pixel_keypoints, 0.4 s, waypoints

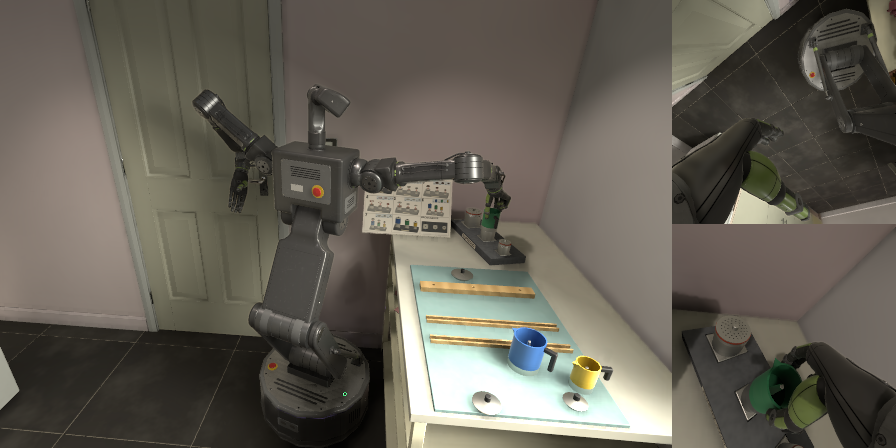R 653 -43 1641, -2 90 43, 76 -26 59, 60, tips 15 10 124, 24 85 125, 6 85 125, -10 42 57, -22 41 52. L -418 -102 1681, -4 67 -74, 16 -73 -67, 96, tips 15 12 123, 21 -106 124, 4 -106 125, -13 -107 122, -28 -104 102. Base. Camera 785, 2 -91 -42

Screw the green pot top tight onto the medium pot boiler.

R658444501646484513660484488t502514499i499491499m499490499r499501499l501500500 L408438500 B500500500
